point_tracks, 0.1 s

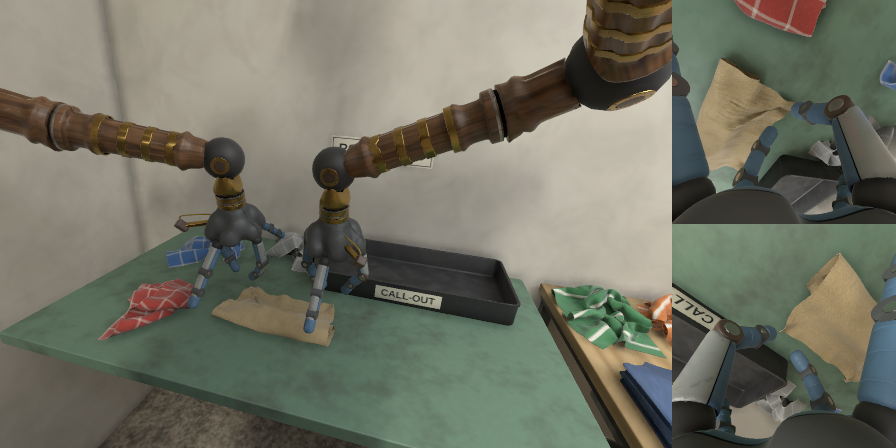R -5 138 764, -1 85 53, -95 -18 27, 34, tips 0 -27 179, 145 0 159, 0 27 179, -146 0 157. L -222 110 807, -1 85 53, -87 -27 42, 34, tips 0 27 179, 146 0 157, 0 -26 179, -146 0 157. Base. Camera 485, 6 -93 -36
0: (333.1, 240.5, 0.700)
1: (344.3, 286.2, 0.756)
2: (321.9, 280.8, 0.771)
3: (0.000, -0.027, 0.179)
4: (0.145, 0.000, 0.159)
5: (0.000, 0.027, 0.179)
6: (-0.146, 0.000, 0.157)
10: (235.3, 226.9, 0.743)
11: (234.7, 265.0, 0.818)
12: (251.4, 272.3, 0.795)
13: (0.000, 0.027, 0.179)
14: (0.146, 0.000, 0.157)
15: (0.000, -0.026, 0.179)
16: (-0.146, 0.000, 0.157)
base: (0.000, 0.000, 0.000)

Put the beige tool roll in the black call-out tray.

0: (335.3, 235.4, 0.698)
1: (349.0, 285.2, 0.743)
2: (321.2, 276.6, 0.769)
3: (0.000, -0.035, 0.179)
4: (0.146, 0.000, 0.158)
5: (0.000, 0.035, 0.179)
6: (-0.145, 0.000, 0.158)
10: (233.9, 221.2, 0.743)
11: (230.9, 259.9, 0.819)
12: (250.3, 270.4, 0.784)
13: (0.000, 0.035, 0.179)
14: (0.146, 0.000, 0.158)
15: (0.000, -0.034, 0.179)
base: (0.000, 0.000, 0.001)
